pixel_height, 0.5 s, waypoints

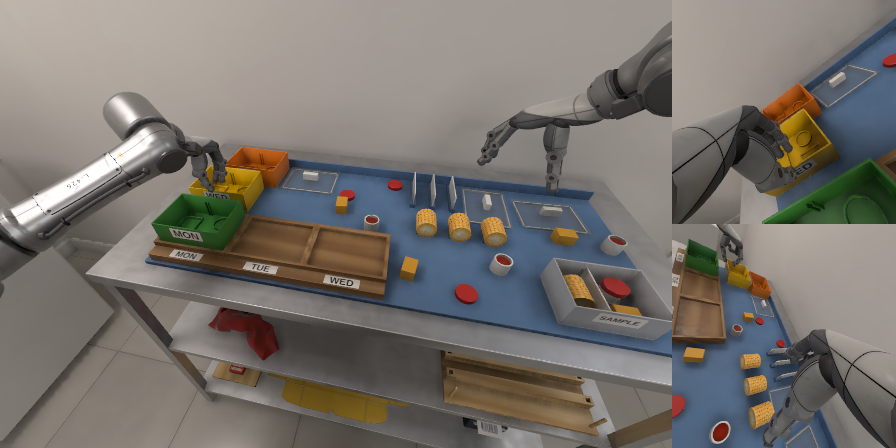R 324 280 450, 0 100 0, -58 0 82, 104, tips 9 -10 133, 25 112 135, 6 113 135, -11 113 131. L -297 400 596, 1 100 6, -20 6 -98, 22, tips 15 -32 134, 25 -70 135, 7 -70 135, -11 -43 72. Base. Head 0 42. Camera 494, 0 67 74, 100 0 0

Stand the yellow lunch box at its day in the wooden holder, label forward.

R515170214t500500500i500500500m500500500r500500500 L213183090500500500501t500500500i500500500m500500500r500500500 B500500500
